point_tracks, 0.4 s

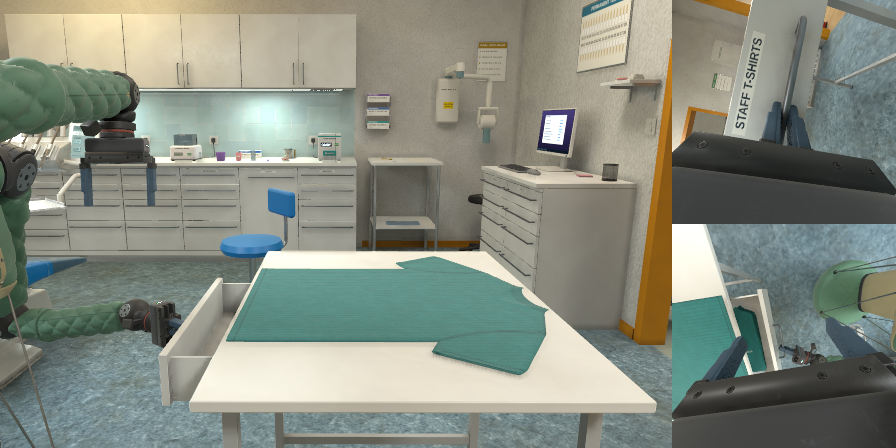R -430 -48 1006, 1 100 6, -100 2 -8, 110. L -375 274 1289, 85 11 -51, -1 98 20, 10. Base. Camera 1228, 0 -98 -20
0: (116.6, 138.3, 0.998)
1: (152.4, 198.7, 1.011)
2: (85.2, 199.6, 1.001)
10: (156.4, 320.6, 1.350)
11: (188.4, 336.1, 1.292)
12: (187.8, 325.1, 1.286)
base: (0.000, 0.000, 0.000)

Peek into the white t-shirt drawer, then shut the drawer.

0: (116.4, 138.2, 0.998)
1: (152.3, 198.6, 1.011)
2: (85.0, 199.5, 1.000)
10: (180.4, 321.5, 1.347)
11: (213.6, 335.0, 1.288)
12: (213.2, 327.6, 1.284)
